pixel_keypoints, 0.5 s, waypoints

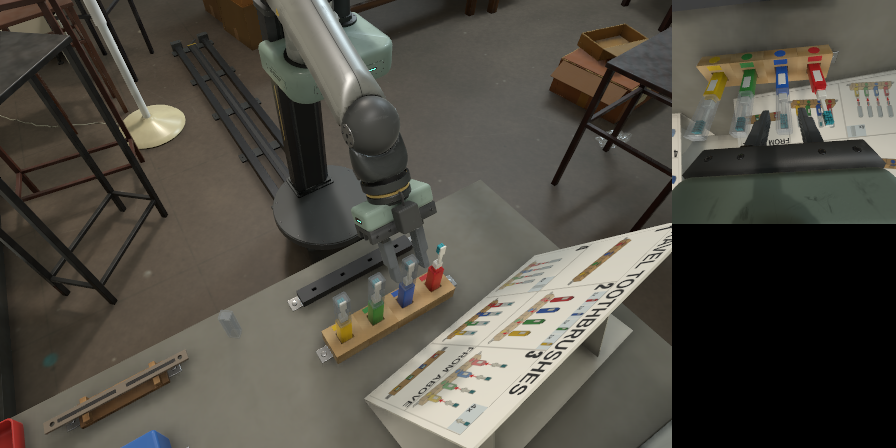R 112 65 647, 30 87 39, 87 -42 28, 40. Camera 688, -6 -62 -78

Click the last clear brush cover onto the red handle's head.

R529428513531545514564522511
